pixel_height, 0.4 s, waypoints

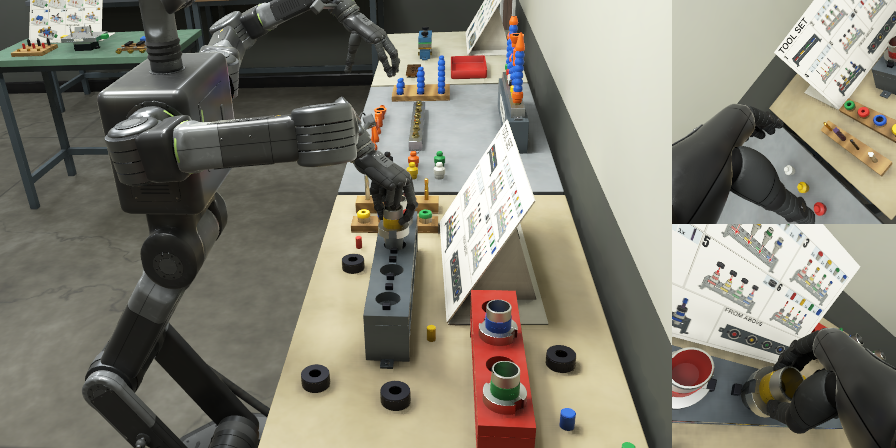R 74 665 1300, 0 100 -10, 89 -5 -46, 30, tips 14 23 124, 24 68 126, 4 69 126, -10 43 56, -22 42 51. L 51 492 1757, 0 100 0, -88 0 47, 96, tips 15 12 123, 21 -106 124, 4 -106 125, -13 -107 122, -28 -104 102. Base. Camera 832, -3 46 89, 100 7 0

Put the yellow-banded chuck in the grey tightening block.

R393217160500500500485t503537485i497479492m501481491r500500500l501499501 L368069342500500500500 B500500500
